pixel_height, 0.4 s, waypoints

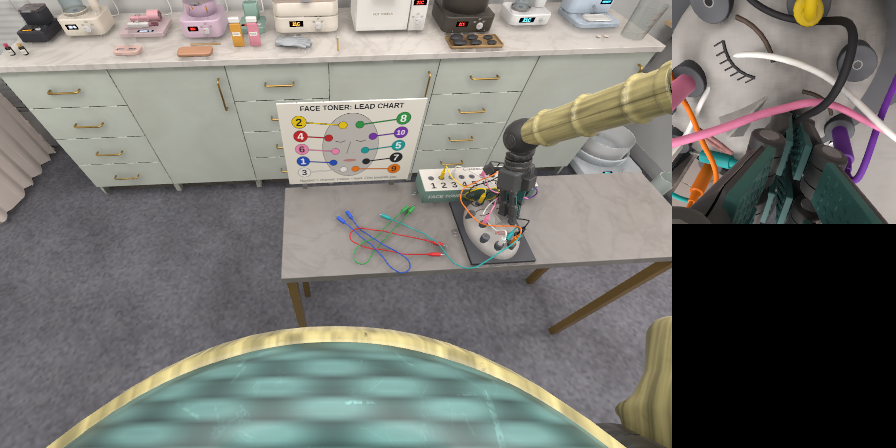R 506 723 585, 18 94 -28, 83 1 55, 2. Base. Camera 807, 0 80 60, 100 0 0

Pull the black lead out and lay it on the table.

R509210087500500500498 B500500500
